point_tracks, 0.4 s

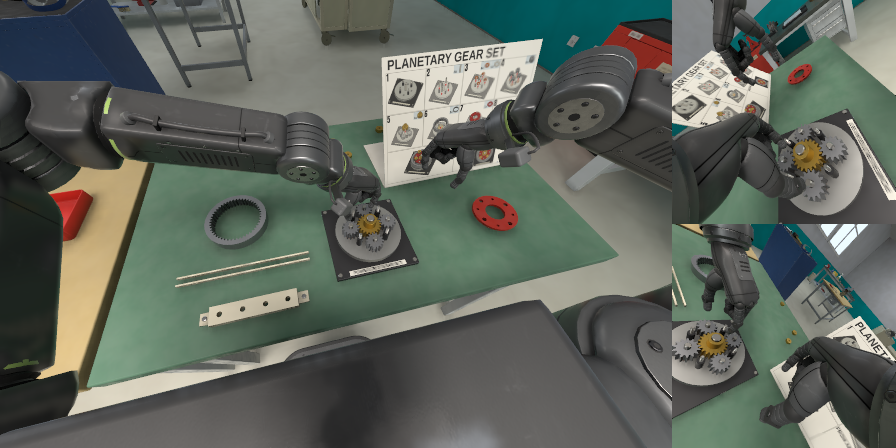R 196 -98 427, 1 54 84, -66 -63 41, 36, tips 13 4 105, 13 68 105, 5 37 62, -8 34 55, -18 33 50. L 51 -29 457, 3 59 81, -83 46 -31, 29, tips 13 -10 104, 13 -67 105, 5 -36 62, -8 -34 55, -18 -33 50. Base. Head -13 57. Camera 480, 0 -54 -84
0: (468.8, 110.9, 0.326)
1: (450.5, 179.6, 0.415)
2: (425.5, 163.9, 0.438)
3: (0.013, 0.004, 0.105)
4: (0.013, 0.068, 0.105)
5: (0.005, 0.037, 0.062)
6: (-0.008, 0.034, 0.055)
7: (-0.018, 0.033, 0.050)
10: (364.3, 161.0, 0.360)
11: (350.0, 214.2, 0.450)
12: (369.2, 203.5, 0.465)
13: (0.013, -0.010, 0.104)
14: (0.013, -0.067, 0.105)
15: (0.005, -0.036, 0.062)
16: (-0.008, -0.034, 0.055)
17: (-0.018, -0.033, 0.050)
base: (0.000, 0.000, 0.000)
head: (-0.218, 0.993)

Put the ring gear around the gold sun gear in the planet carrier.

0: (392.0, 115.9, 0.352)
1: (386.4, 178.7, 0.443)
2: (372.8, 165.0, 0.464)
3: (0.013, 0.012, 0.104)
4: (0.013, 0.062, 0.105)
5: (0.005, 0.037, 0.061)
7: (-0.017, 0.032, 0.050)
10: (300.8, 166.6, 0.350)
11: (301.9, 218.2, 0.442)
12: (315.1, 205.4, 0.460)
13: (0.013, -0.019, 0.103)
14: (0.013, -0.057, 0.104)
17: (-0.017, -0.033, 0.049)
head: (-0.215, 0.992)
